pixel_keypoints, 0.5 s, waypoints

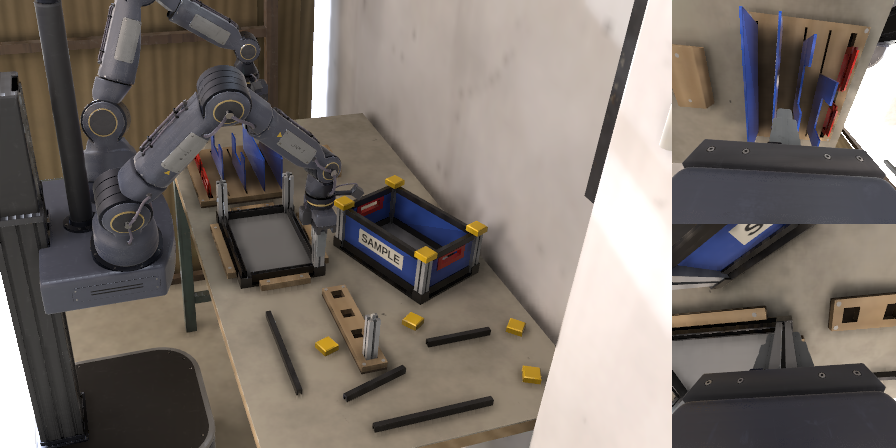R -42 55 1811, -5 84 54, 31 53 -79, 24. L -248 -280 2144, -5 84 54, -94 14 -30, 0. Base. Camera 1086, 4 -84 -54

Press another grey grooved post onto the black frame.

R482487510480545504482553515 L410290500406350499415349500 B500500500
